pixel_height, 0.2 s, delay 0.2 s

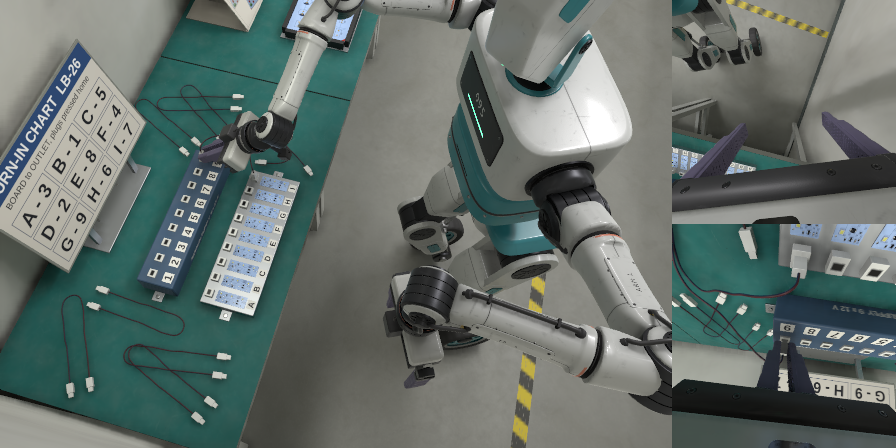R -287 1098 695, -69 69 21, -28 1 -96, 12. L 131 922 212, 0 100 0, 17 0 -99, 128. Base. Camera 1183, 2 91 42, 100 -2 0

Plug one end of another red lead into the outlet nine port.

R207156071499499497488 L401341260500500500500 B500500500
